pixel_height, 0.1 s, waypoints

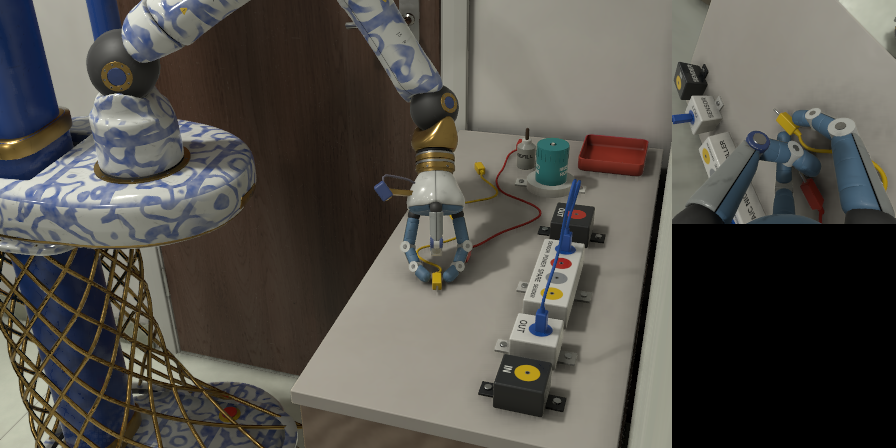R 106 691 1055, -5 78 -63, 7 63 77, 29, tips 0 29 102, 17 10 146, -17 10 147. Base. Camera 712, -3 49 87, 100 6 0

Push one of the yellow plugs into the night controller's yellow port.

R436272020499500499499t500500499i500499501m500500500 B500500500
